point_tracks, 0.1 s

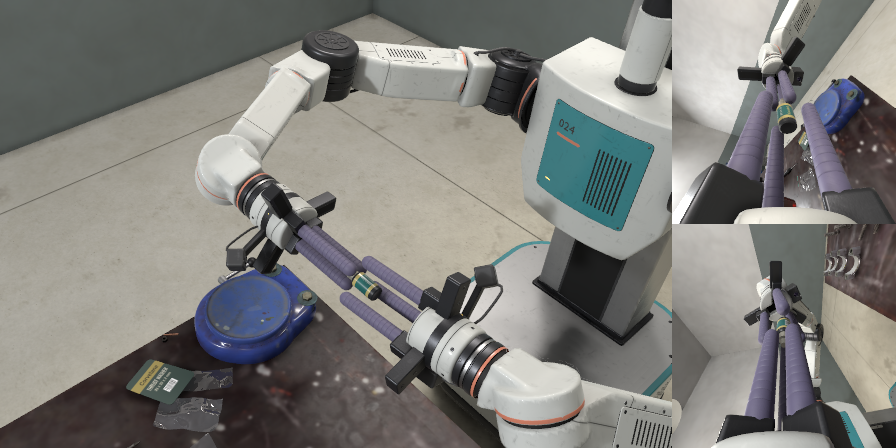R 18 60 807, 69 55 -46, -49 83 26, 12. L 35 73 793, -69 -46 56, 49 26 83, 42. Camera 810, 0 -74 -68
0: (285.0, 217.9, 0.862)
1: (355.7, 260.9, 0.803)
2: (342.8, 281.9, 0.811)
10: (442.1, 338.5, 0.726)
11: (375.6, 288.1, 0.818)
12: (352.3, 278.6, 0.767)

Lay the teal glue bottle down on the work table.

0: (285.2, 217.2, 0.862)
1: (355.2, 261.8, 0.804)
2: (343.8, 279.6, 0.809)
10: (443.7, 321.8, 0.710)
11: (380.5, 285.2, 0.814)
12: (349.1, 279.0, 0.768)
